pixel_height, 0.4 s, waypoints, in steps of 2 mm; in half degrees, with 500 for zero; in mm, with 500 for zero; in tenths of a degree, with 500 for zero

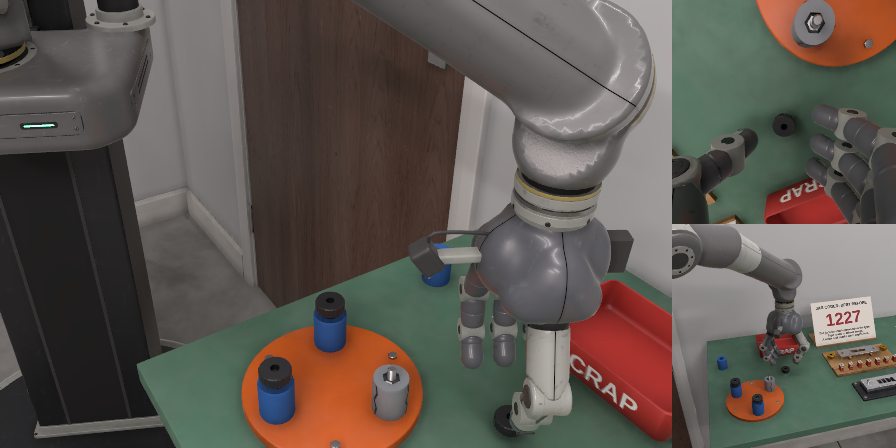R 160 446 427, 0 100 1, -3 -1 100, 51, tips 0 -38 176, 30 35 178, 0 36 178, -30 34 178. Base. Camera 1315, 0 56 83, 100 -1 0

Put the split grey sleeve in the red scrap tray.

R438341451504469501499t500500500i500500500m500500500r500500500 B500500500
